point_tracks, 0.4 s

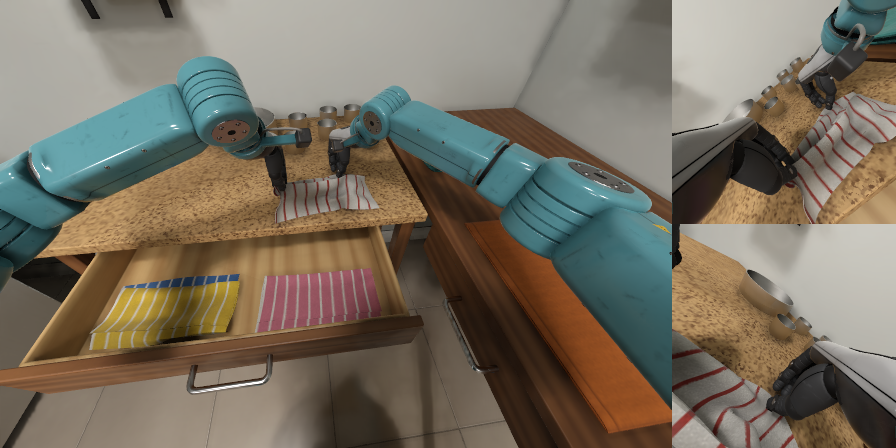R 4 -141 604, -13 63 77, -41 -74 53, 10, tips 17 32 126, 21 57 126, 4 58 125. L -112 -80 476, 8 67 74, 13 73 -67, 0, tips 17 -43 122, 20 -57 125, 3 -54 123. Base. Head 0 47. Camera 1142, 0 -68 -73
0: (343.7, 123.5, 0.511)
1: (338.9, 171.6, 0.595)
2: (334.1, 164.4, 0.612)
3: (0.017, 0.032, 0.126)
4: (0.021, 0.057, 0.126)
5: (0.004, 0.058, 0.125)
10: (261.3, 125.5, 0.387)
11: (279.5, 186.5, 0.469)
12: (279.8, 180.4, 0.482)
13: (0.017, -0.043, 0.122)
14: (0.020, -0.057, 0.125)
15: (0.003, -0.054, 0.123)
base: (0.000, 0.000, 0.000)
head: (0.000, 0.819)

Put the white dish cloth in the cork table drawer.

0: (345.0, 122.8, 0.524)
1: (339.6, 168.8, 0.612)
2: (336.2, 163.8, 0.623)
3: (0.012, 0.041, 0.123)
10: (263.3, 127.7, 0.402)
11: (280.7, 186.4, 0.484)
12: (280.9, 180.4, 0.498)
13: (0.020, -0.067, 0.109)
14: (0.020, -0.036, 0.115)
15: (0.004, -0.047, 0.120)
head: (0.000, 0.822)
